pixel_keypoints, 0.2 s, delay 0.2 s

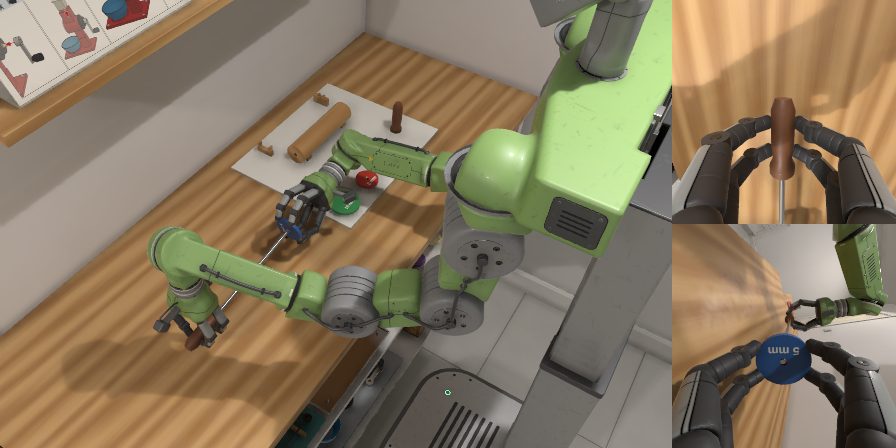R -99 6 1433, -54 72 -43, -23 -62 -75, 47, tips 18 -32 146, 18 31 146, -18 30 146, -18 -31 146. L -262 206 1285, 1 64 77, -83 -42 36, 20, tips 19 16 146, 18 -20 146, -18 -18 146, -18 16 146. Base. Camera 1171, 1 -67 -74

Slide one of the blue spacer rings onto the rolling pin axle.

R482451499455519493449496501t499518495i502474491m503475492r503526492 L355604500362651498371659502t500477489i501535481m501532484r501471486 B500500500
